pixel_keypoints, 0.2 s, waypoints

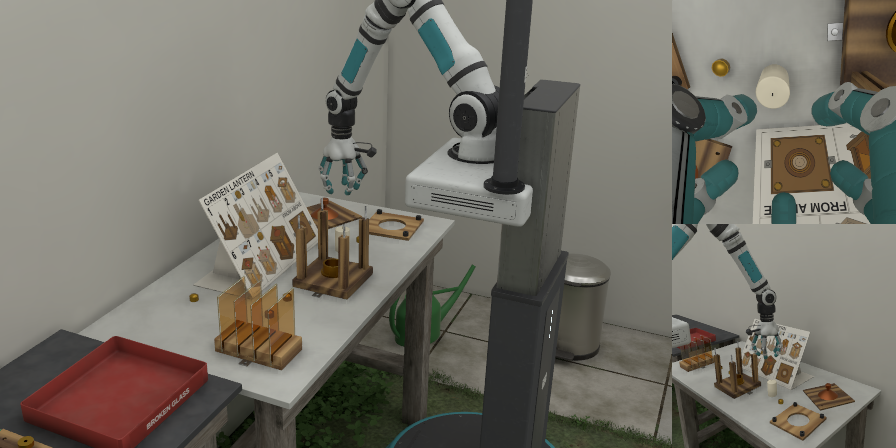R 16 -112 2365, 0 92 40, -99 5 -10, 67, tips 0 -41 147, 39 -12 147, 25 34 147, -24 33 147, -39 -13 147. Base. Camera 1073, -1 -91 -41

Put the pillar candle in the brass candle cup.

R506405514520461514491463514t500501500i500500500m500500500r500499500l500501500 B500500500
